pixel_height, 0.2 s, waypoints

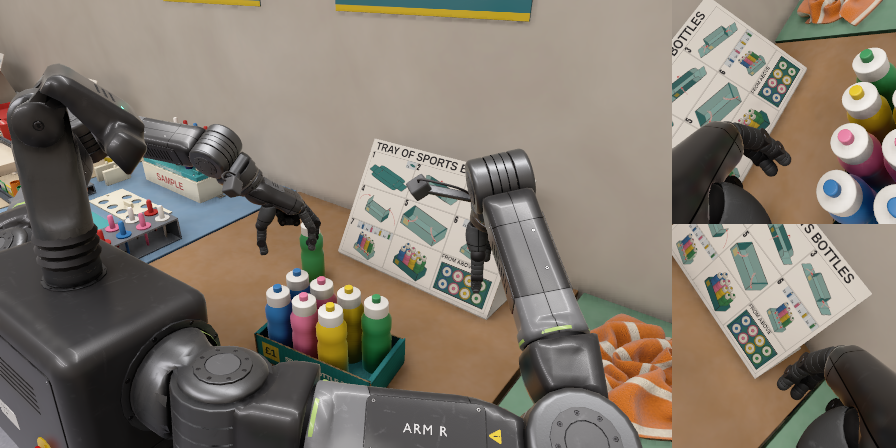R 205 457 683, 0 100 0, 31 0 95, 73, tips 15 3 125, 24 91 126, 6 91 125, -10 40 66, -21 39 60. L -112 497 843, 0 100 0, -97 0 -22, 73, tips 15 -2 124, 24 -91 126, 6 -90 126, -10 -40 63, -21 -39 58. Base. Camera 699, -2 48 88, 100 4 0

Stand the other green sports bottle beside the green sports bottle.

R478267241500500500499t500501500i500500500m500500500r500500500l499500499 L295232196500499500501t500500500i500500500m500500500r500500502l500500502 B500500500
